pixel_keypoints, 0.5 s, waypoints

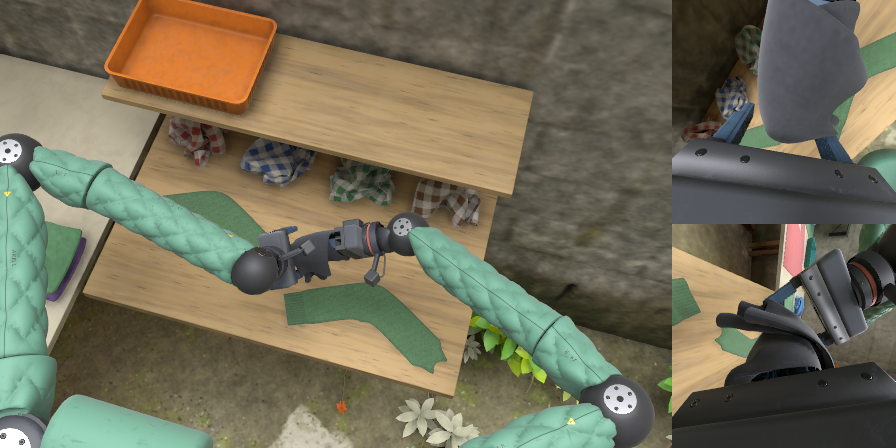R -51 52 1598, -93 15 34, -37 -21 -91, 12. L -85 57 1627, 31 -14 94, 19 98 9, 80. Base. Camera 1705, 1 -46 -89

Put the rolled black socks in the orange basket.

R529523500478538502471534498 L440554498467572498457503498
